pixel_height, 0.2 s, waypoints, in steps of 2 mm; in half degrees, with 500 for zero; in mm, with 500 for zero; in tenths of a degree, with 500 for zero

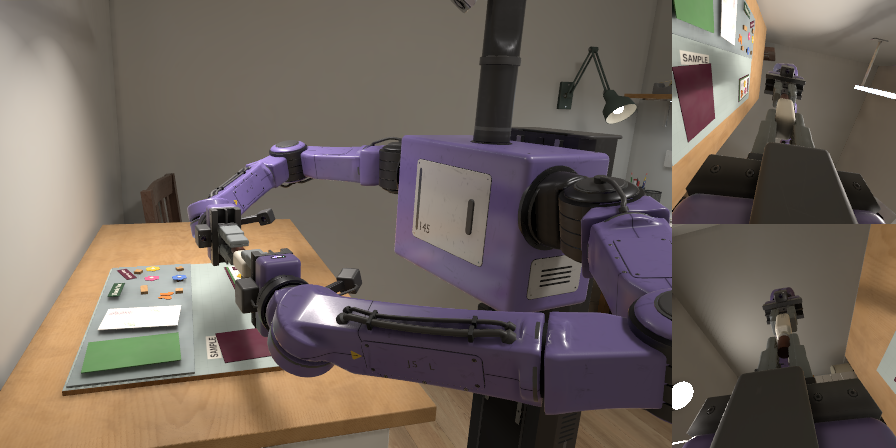R -142 239 745, 42 0 -91, 0 100 0, 17. L -107 239 673, -42 0 91, 0 -100 0, 23. Base. Camera 1268, 1 25 97, 100 -4 0

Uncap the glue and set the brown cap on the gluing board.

R233245515500500500491 L253267514500500500477 B500500500
